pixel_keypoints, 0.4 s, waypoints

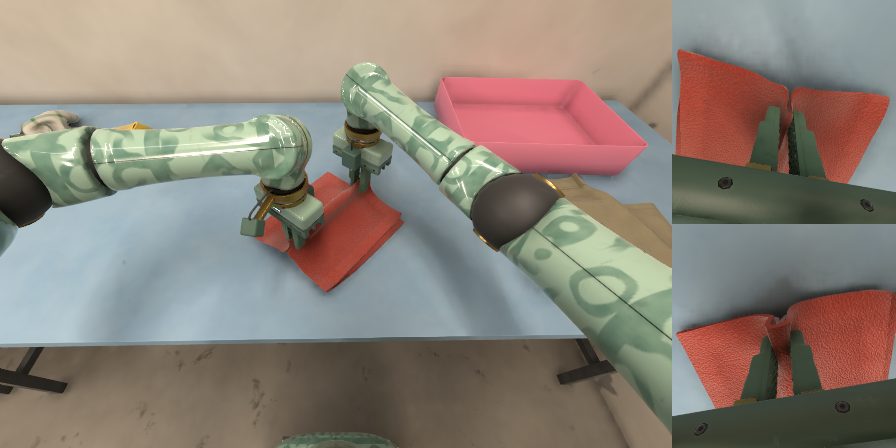R 51 -87 619, 1 62 79, 78 49 -39, 13. L -76 28 527, 0 62 78, -77 -50 39, 10. Base. Head 0 52. Camera 484, 0 -62 -79

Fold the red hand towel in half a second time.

R531324383522405400532413401 L440402365448482390457492392 E500499
